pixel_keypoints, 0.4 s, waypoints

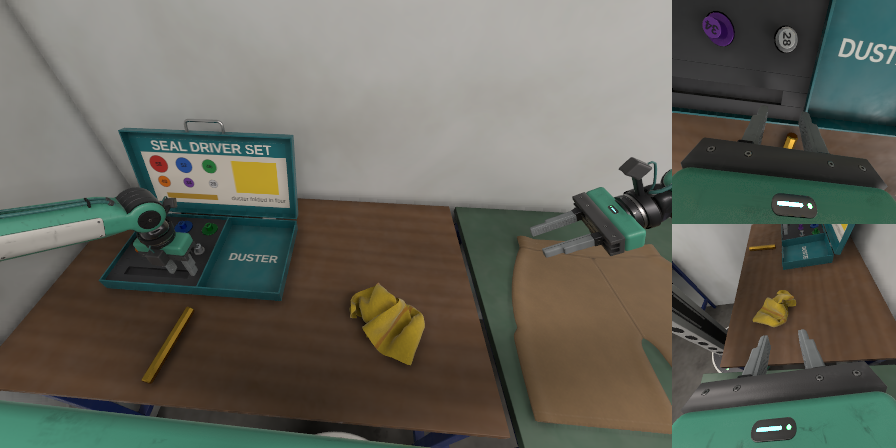R 392 31 546, -82 39 42, 0 -74 68, 40. L -385 112 726, 0 67 74, 99 9 -9, 44. Base. Head 5 47. Camera 683, 0 -68 -73

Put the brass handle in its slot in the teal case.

R784484502 L296628337338670354312661361 B500500500 E501500
